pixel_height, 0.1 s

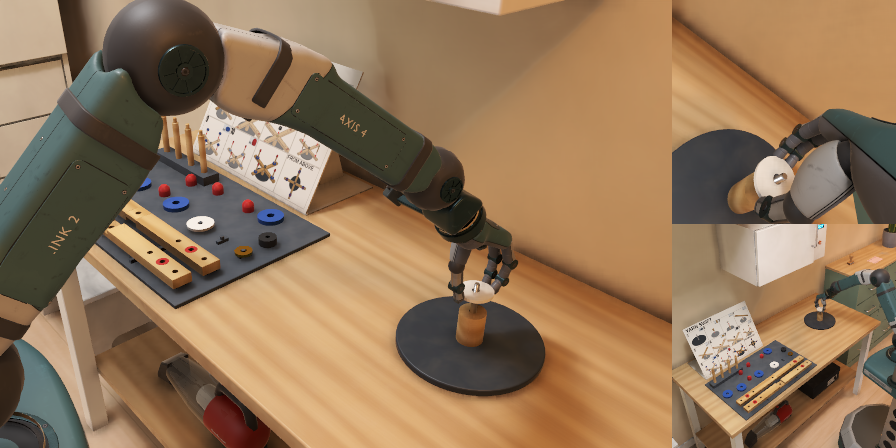R 207 553 794, 0 100 1, 86 0 51, 43, tips 15 16 124, 24 74 126, 6 74 125. Base. Camera 655, 1 49 87, 100 -1 0

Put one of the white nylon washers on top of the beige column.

R475292093500500500485t501514498i499493499m500493498
